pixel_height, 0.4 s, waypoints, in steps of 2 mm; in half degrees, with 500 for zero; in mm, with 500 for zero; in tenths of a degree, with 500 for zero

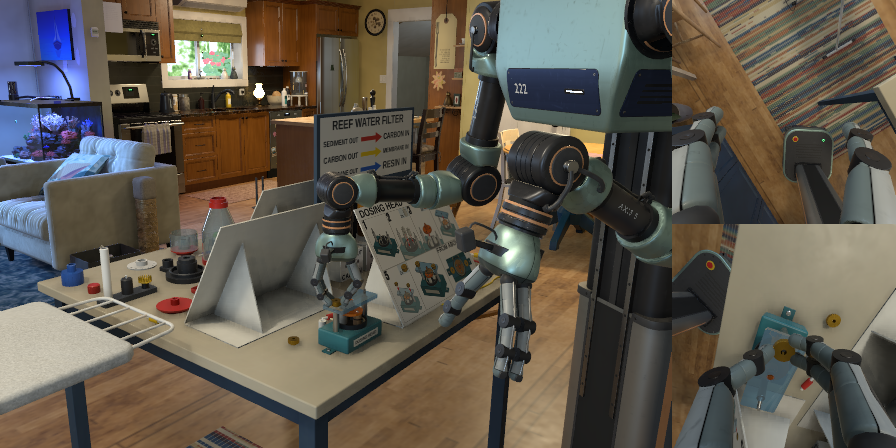R 3 470 1199, 0 100 0, -97 0 25, 15, tips 0 -19 145, 12 13 147, -12 14 146. L 177 324 689, -33 94 -10, -31 0 95, 126, tips 0 75 145, 12 -74 147, -12 -74 147. Base. Camera 1386, 0 25 97, 100 -1 0

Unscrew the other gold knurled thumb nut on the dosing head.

R335297458500393500485t500514495i500488495m500489496 L475338531 B500500500
